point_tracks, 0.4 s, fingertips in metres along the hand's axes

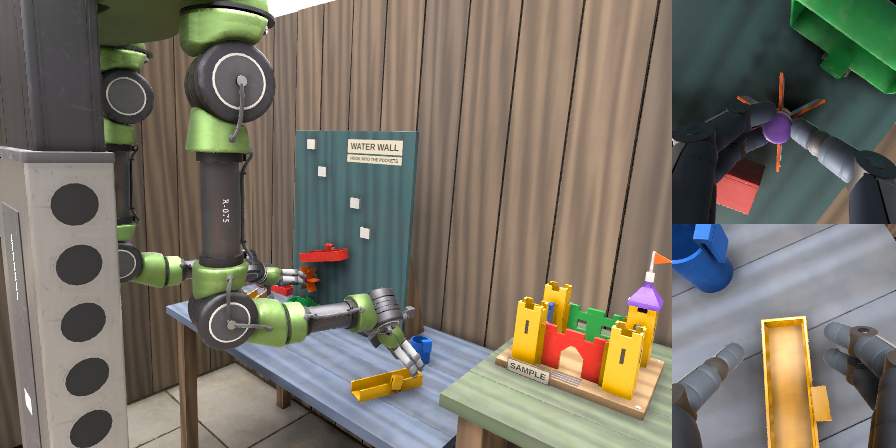R 174 344 1063, 48 78 41, 45 18 -88, 63, tips 0 -41 146, 12 39 146, -12 40 147. L -124 189 1412, 80 20 57, -60 35 72, 11, tips 0 12 143, 12 -14 146, -12 -18 146. Base. Camera 588, 4 -98 -18
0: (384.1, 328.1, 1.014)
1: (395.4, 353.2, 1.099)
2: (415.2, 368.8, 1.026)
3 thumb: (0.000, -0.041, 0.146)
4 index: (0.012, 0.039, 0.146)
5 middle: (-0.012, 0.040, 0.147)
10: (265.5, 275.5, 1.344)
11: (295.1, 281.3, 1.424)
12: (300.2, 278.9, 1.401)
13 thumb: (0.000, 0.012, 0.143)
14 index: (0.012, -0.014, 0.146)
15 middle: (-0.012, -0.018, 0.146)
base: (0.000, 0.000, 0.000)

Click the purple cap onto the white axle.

10: (265.0, 275.4, 1.342)
11: (294.8, 281.1, 1.421)
12: (299.5, 278.9, 1.400)
13 thumb: (0.000, 0.014, 0.143)
14 index: (0.012, -0.015, 0.147)
15 middle: (-0.012, -0.019, 0.146)
